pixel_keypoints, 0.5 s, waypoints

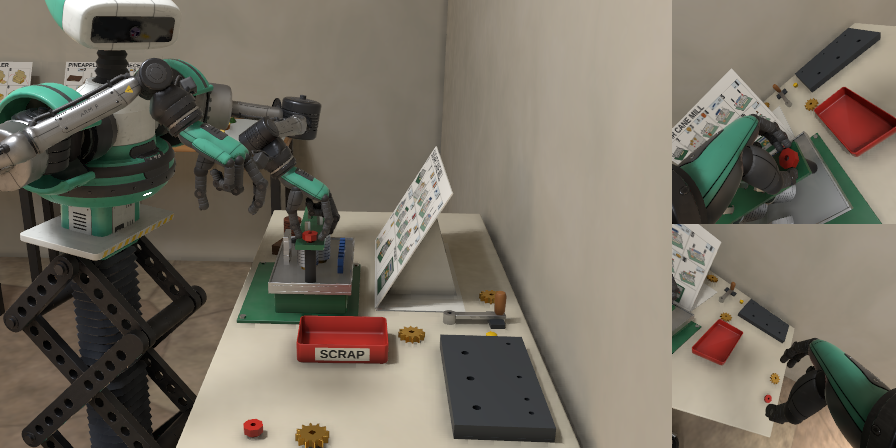R -170 -33 1181, 0 94 33, 99 5 -14, 67, tips 15 6 124, 24 88 125, 6 87 125, -10 40 66, -22 39 59. L -50 18 1509, 0 95 32, -100 -3 8, 33, tips 15 -22 124, 23 -69 125, 6 -71 125, -10 -40 66, -22 -39 60. Base. Camera 692, 0 -95 -33

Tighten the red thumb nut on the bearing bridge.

R389357500366466500421469500t500499500i500501500m500500500r500500499l500500500 L474427500464511500485512500t500500500i500503500m500510500r500500499l500500499
